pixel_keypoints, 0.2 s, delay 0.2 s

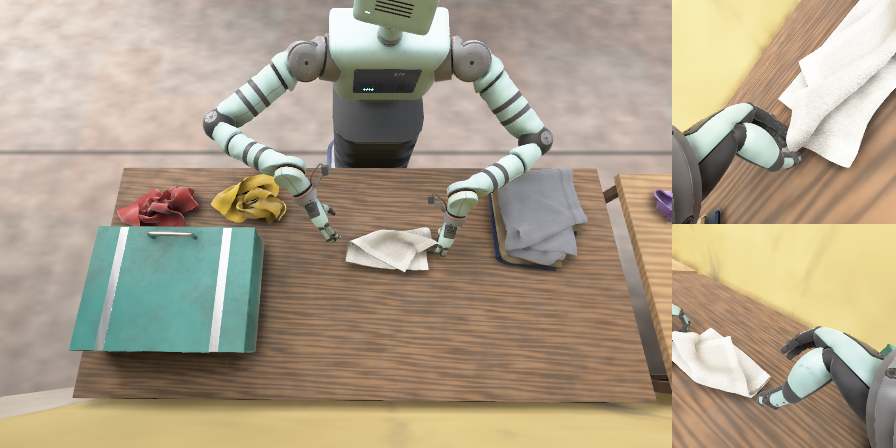R -3 2 1031, 51 28 81, 14 90 -41, 62, tips 12 2 104, 18 77 105, 4 76 105. L 327 68 1158, 0 34 94, 18 -93 33, 18, tips 13 -23 105, 17 -55 105, 3 -52 106. Base. Camera 1135, -1 -33 -94

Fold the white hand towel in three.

R474480500496483498500517502t500500499i500500500m500499500 L612515501601526499600537503t500493500i500508500m500509500 B500500500
